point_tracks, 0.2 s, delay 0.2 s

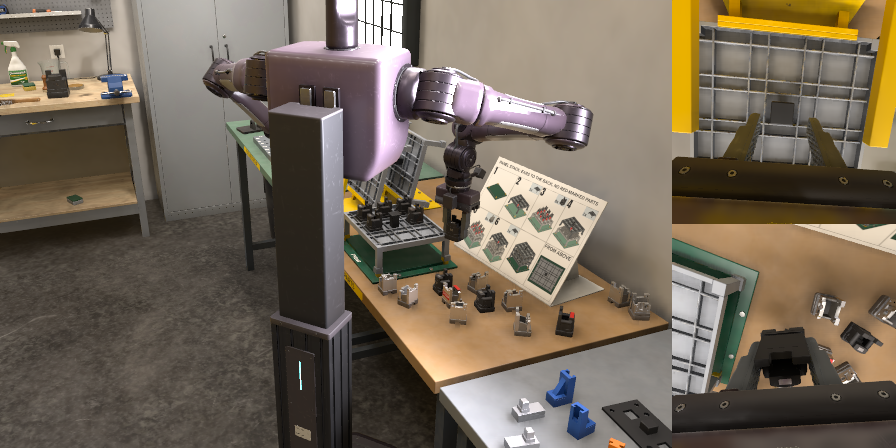R 321 18 1786, 2 91 40, 71 27 -65, 45. L 36 -216 2253, 83 31 47, -34 -38 86, 50. Base. Camera 906, -2 -91 -41
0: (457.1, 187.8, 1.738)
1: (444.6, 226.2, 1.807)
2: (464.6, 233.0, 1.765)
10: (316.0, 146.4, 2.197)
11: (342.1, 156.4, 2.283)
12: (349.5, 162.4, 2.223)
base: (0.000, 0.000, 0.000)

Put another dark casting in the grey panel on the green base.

0: (435.4, 176.0, 1.818)
1: (428.0, 213.0, 1.888)
2: (439.0, 219.5, 1.846)
10: (315.8, 146.5, 2.198)
11: (341.9, 156.4, 2.284)
12: (349.3, 162.5, 2.224)
